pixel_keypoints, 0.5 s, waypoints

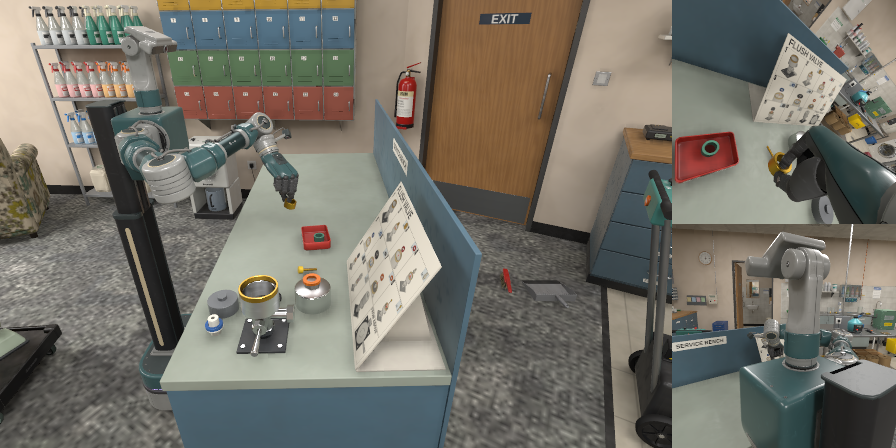R -149 -78 1139, -5 91 41, 77 29 -56, 0, tips 15 40 124, 16 55 126, 7 45 64, -10 42 57, -22 42 52. Base. Camera 648, -1 -89 -46

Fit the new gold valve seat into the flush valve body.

R450402500447459502453463498t501506498i501492497m500500500r500499500l500500500 B492405500
